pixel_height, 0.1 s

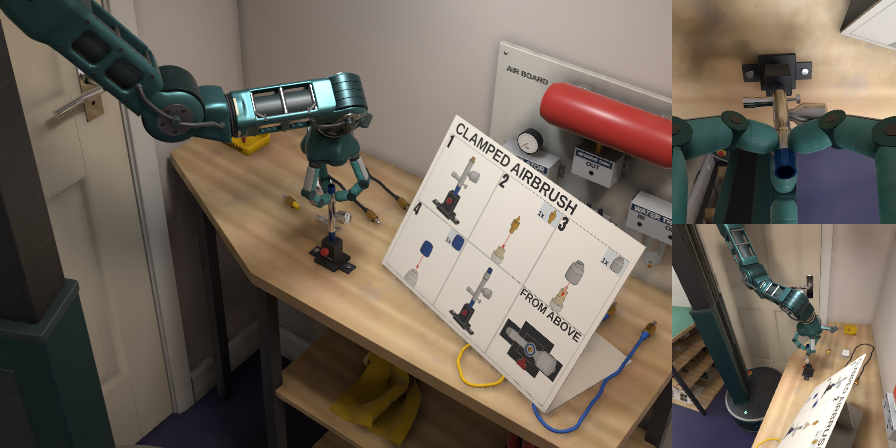R -17 1032 1329, 1 100 -8, 33 -8 -94, 11, tips 0 -14 135, 12 7 135, -12 7 136. Camera 1171, -1 63 77, 100 1 0

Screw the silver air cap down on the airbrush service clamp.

R331199140501554498489t500507495i491494492m509493492
